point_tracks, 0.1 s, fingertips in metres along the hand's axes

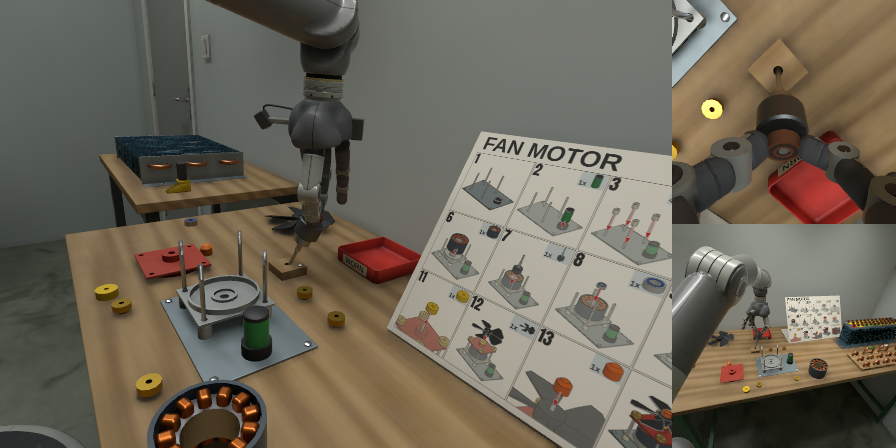R -34 -25 638, -8 92 38, 17 -36 92, 19, tips 0 -23 175, 30 95 177, 0 20 177, -30 95 176. Camera 1111, 5 -94 -33
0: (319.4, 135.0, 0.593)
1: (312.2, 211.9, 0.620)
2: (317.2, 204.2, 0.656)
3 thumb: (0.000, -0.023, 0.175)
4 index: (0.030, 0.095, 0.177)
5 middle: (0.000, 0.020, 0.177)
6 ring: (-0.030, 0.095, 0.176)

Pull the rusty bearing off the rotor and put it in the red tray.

0: (315.9, 136.3, 0.574)
1: (311.9, 210.6, 0.624)
2: (316.1, 204.0, 0.645)
3 thumb: (0.000, 0.014, 0.155)
4 index: (0.030, 0.094, 0.176)
5 middle: (0.000, -0.034, 0.140)
6 ring: (-0.030, 0.094, 0.176)
